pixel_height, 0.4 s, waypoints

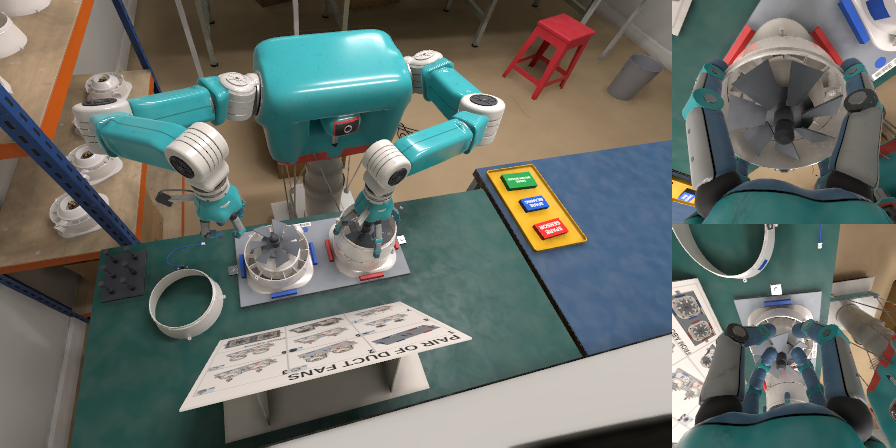R -185 589 360, 0 100 0, 61 0 80, 29, tips 0 -21 123, 21 0 123, 0 21 123, -21 0 123. L 118 661 417, -2 100 -2, -97 -2 -22, 126, tips 0 75 121, 75 0 121, 0 -74 122, -74 0 121. Base. Camera 764, 5 84 54, 100 -6 0

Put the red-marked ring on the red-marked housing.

R228226175500499500499t500501500i499500499m500500500r500500500 L365229087501500499495t500476506i461504506m500537506r539500506 B500500500
